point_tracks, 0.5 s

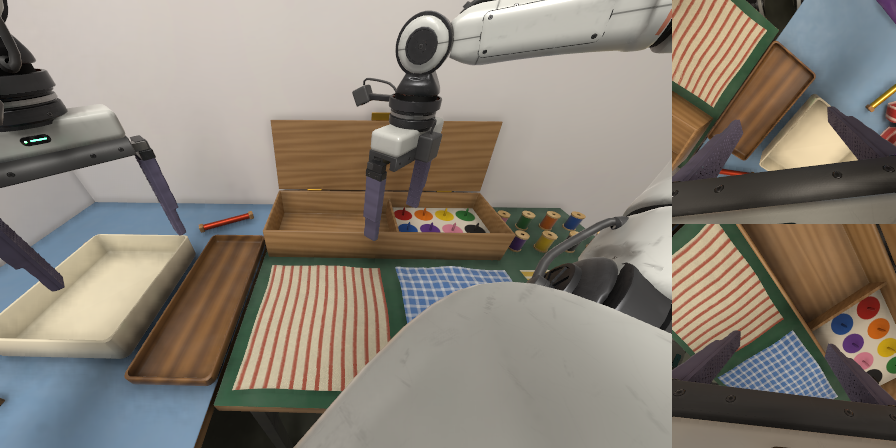R 110 -17 458, 0 78 62, 70 -44 56, 128. L -287 33 326, 0 78 62, -70 45 -56, 128. Base. Head -46 38. Camera 431, 0 -78 -62
0: (404.3, 152.6, 0.384)
1: (368.7, 232.2, 0.417)
2: (413.3, 198.7, 0.500)
10: (57.4, 163.8, 0.251)
11: (45.5, 279.2, 0.284)
12: (179.2, 222.9, 0.367)
base: (0.000, 0.000, 0.000)
head: (-0.798, 0.670)

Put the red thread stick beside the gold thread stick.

0: (405.0, 152.6, 0.383)
1: (369.2, 232.2, 0.416)
2: (413.8, 198.7, 0.499)
10: (57.1, 163.5, 0.250)
11: (45.2, 279.2, 0.283)
12: (179.3, 222.8, 0.366)
base: (0.004, 0.000, 0.047)
